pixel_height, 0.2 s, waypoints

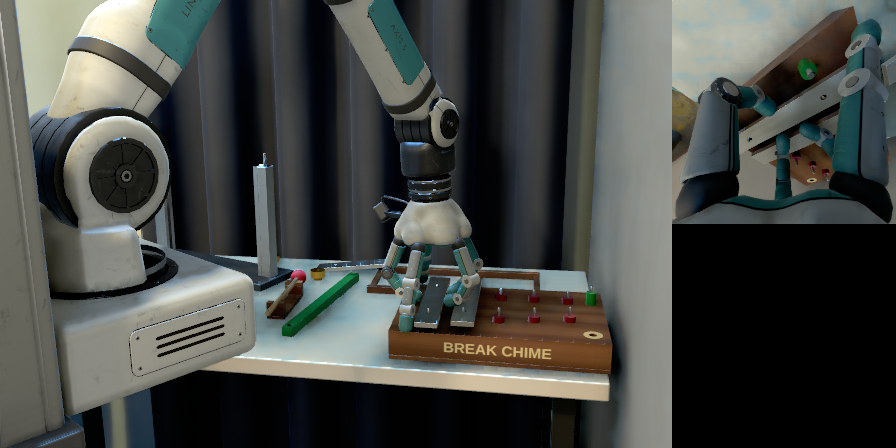R 133 394 1085, 6 100 -2, 97 -6 -22, 38, tips 0 -27 133, 100 -32 140, 17 21 133, -17 21 133, -92 -30 144. Base. Camera 448, -1 25 97, 100 2 0

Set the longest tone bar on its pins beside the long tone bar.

R435296060500500500502t500500500i500500500m500502501r500501500l500500500 B500500500
